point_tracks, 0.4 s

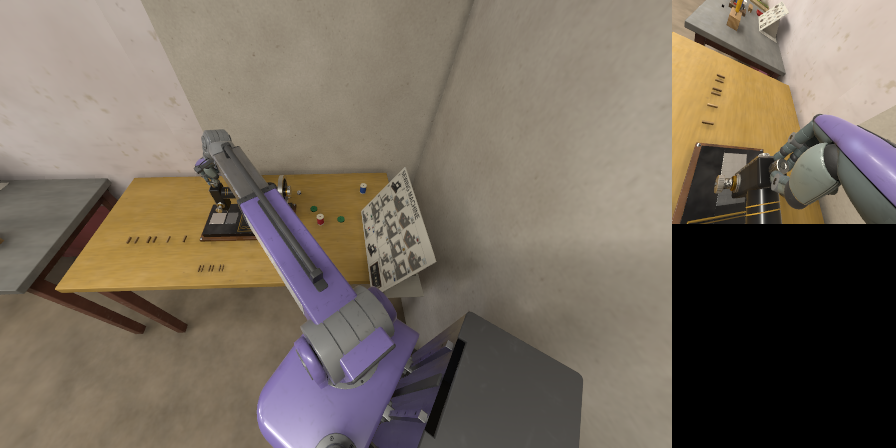R -461 -156 910, 0 62 78, -86 -39 32, 9, tips 16 36 121, 23 62 122, 5 59 122, -8 30 73, -17 31 64. Base. Head -55 52. Camera 1669, 0 -61 -79
0: (198.6, 154.5, 0.816)
1: (215.4, 182.8, 0.905)
2: (210.0, 180.2, 0.915)
3: (0.016, 0.036, 0.121)
4: (0.023, 0.062, 0.122)
5: (0.005, 0.059, 0.122)
6: (-0.008, 0.030, 0.073)
7: (-0.017, 0.031, 0.064)
base: (0.000, 0.000, 0.000)
head: (-0.958, 0.908)

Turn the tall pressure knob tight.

0: (197.7, 154.9, 0.815)
1: (211.3, 183.5, 0.904)
2: (212.7, 179.9, 0.916)
3: (0.018, 0.059, 0.110)
4: (0.021, 0.048, 0.118)
5: (0.005, 0.046, 0.116)
6: (-0.008, 0.028, 0.067)
7: (-0.016, 0.030, 0.059)
